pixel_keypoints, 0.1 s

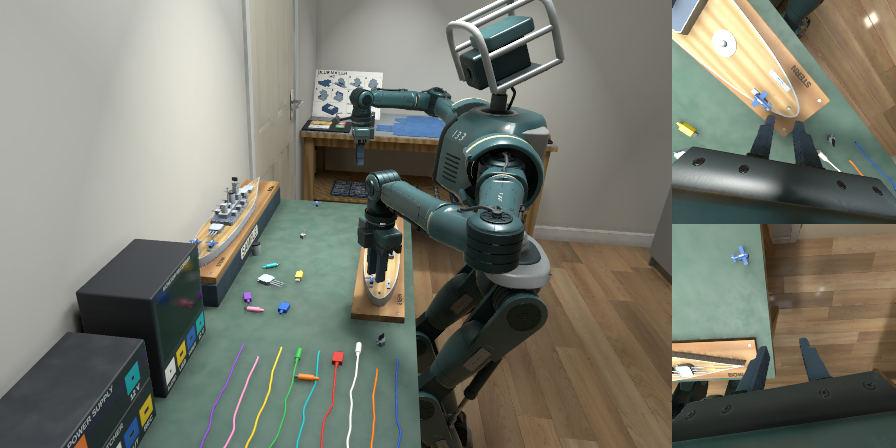R 81 -220 1693, -2 91 42, -6 -42 91, 42. L 90 110 1105, -4 90 43, 44 40 -80, 26. Base. Camera 655, 3 -91 -42

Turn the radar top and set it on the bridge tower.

R524352500523407500521399500 L545525456548607459535592457 B500500500
